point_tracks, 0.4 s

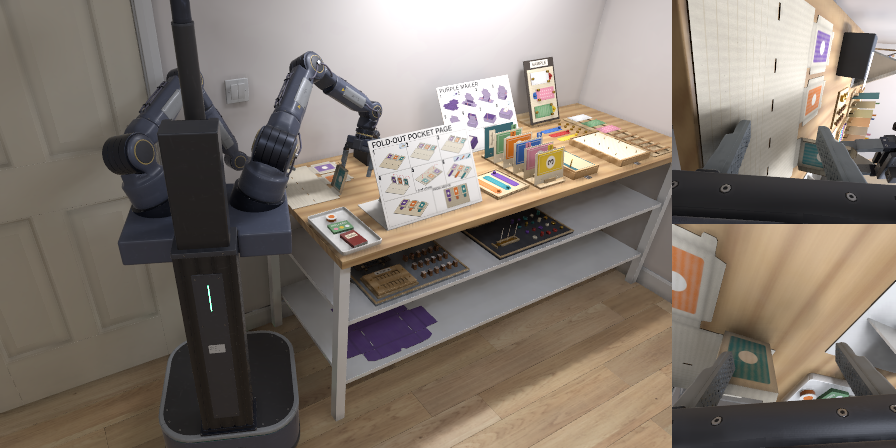R 73 -199 1925, -23 96 19, 86 28 -42, 98. L -182 -178 1960, 76 21 62, 45 -85 -26, 63. Base. Camera 945, 2 -84 -53
0: (362.4, 137.3, 1.902)
1: (341.0, 165.5, 1.950)
2: (369.0, 173.2, 1.900)
10: (259.9, 166.9, 1.886)
11: (291.6, 166.0, 1.949)
12: (282.1, 185.4, 1.971)
base: (0.000, 0.000, 0.000)

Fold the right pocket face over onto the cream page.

0: (349.7, 135.4, 1.884)
1: (330.7, 166.0, 1.927)
2: (361.9, 170.3, 1.903)
10: (260.2, 167.8, 1.888)
11: (291.9, 166.8, 1.952)
12: (282.2, 186.6, 1.974)
